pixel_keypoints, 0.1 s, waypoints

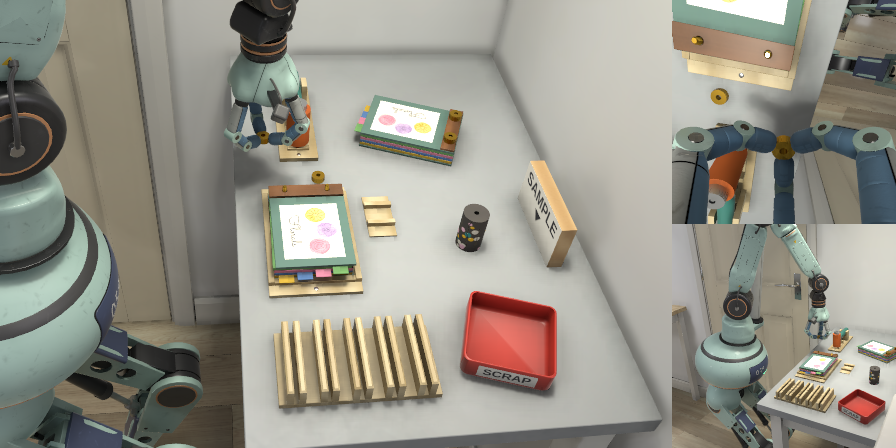R -105 -119 1063, -8 70 71, -97 -21 9, 15, tips 0 -16 132, 13 7 132, -13 8 132. Base. Camera 1558, 7 -69 -72

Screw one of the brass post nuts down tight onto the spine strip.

R435255464440366469425363465t500502499i496498498m504498498 B499500500
